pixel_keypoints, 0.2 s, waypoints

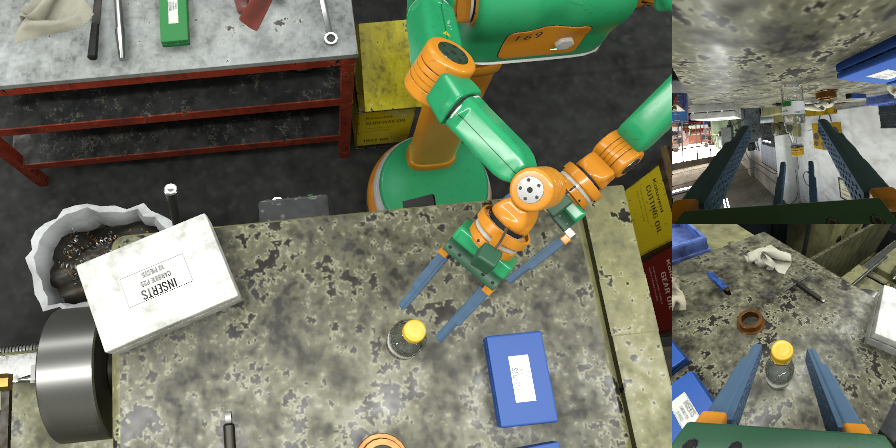R 121 123 869, -51 72 47, -74 -65 19, 52. L 241 44 990, -74 64 20, 60 77 -23, 80. Camera 1063, 1 -28 -96

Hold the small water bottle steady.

R637559513602675513562621513 L719465500677580500635504500
